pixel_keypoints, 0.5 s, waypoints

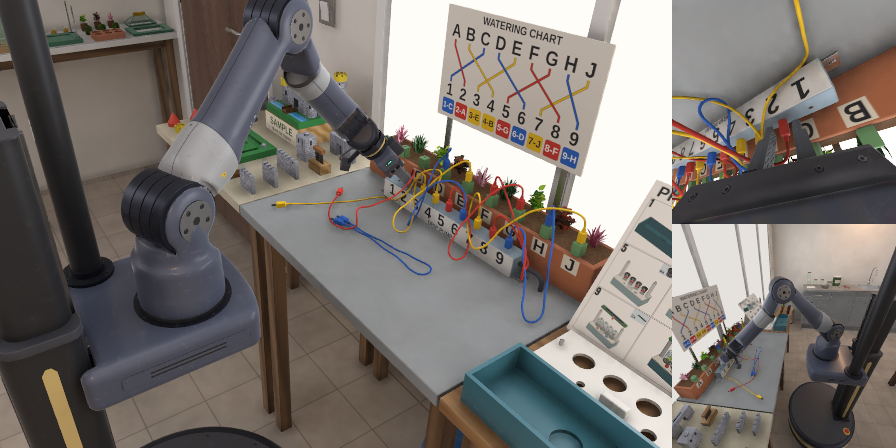R 174 -106 1387, 65 54 53, -24 -51 82, 26. Base. Camera 1532, 1 -85 -53

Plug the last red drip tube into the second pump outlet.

R535381493570434491563420495 B500500500
